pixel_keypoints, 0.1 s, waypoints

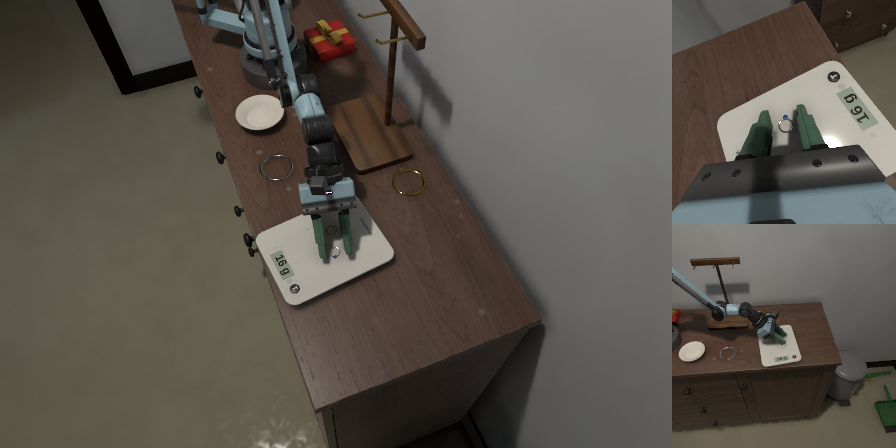R -2 44 945, 14 96 22, -99 15 -6, 36. Camera 853, -3 -55 -84

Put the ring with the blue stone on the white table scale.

R486415470
